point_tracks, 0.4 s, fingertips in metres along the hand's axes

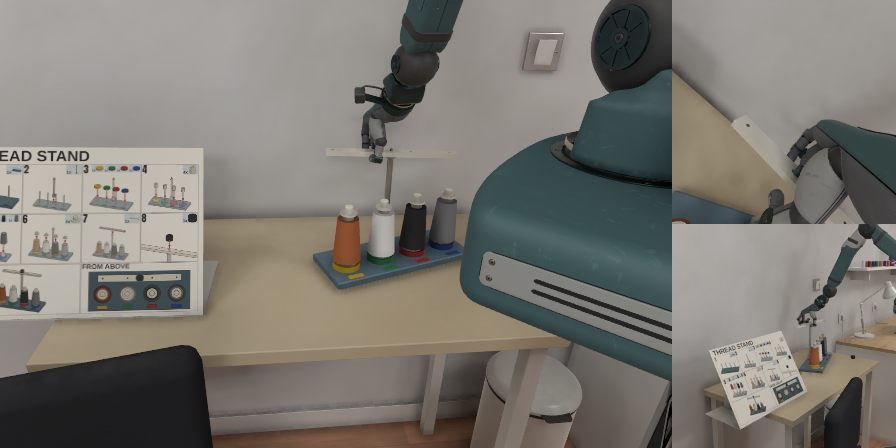R 68 -133 976, -14 90 42, -18 -44 88, 24, tips 16 20 107, 17 74 108, 6 44 74. Base. Camera 1309, 3 -90 -44
0: (378.6, 99.7, 0.925)
1: (370.7, 161.9, 0.956)
2: (365.6, 155.0, 0.995)
3 thumb: (0.016, 0.020, 0.107)
4 index: (0.017, 0.074, 0.108)
5 middle: (0.006, 0.044, 0.074)
base: (0.000, 0.000, 0.000)

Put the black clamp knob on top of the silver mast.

0: (365.9, 101.1, 0.910)
1: (359.0, 164.4, 0.940)
2: (353.2, 157.3, 0.979)
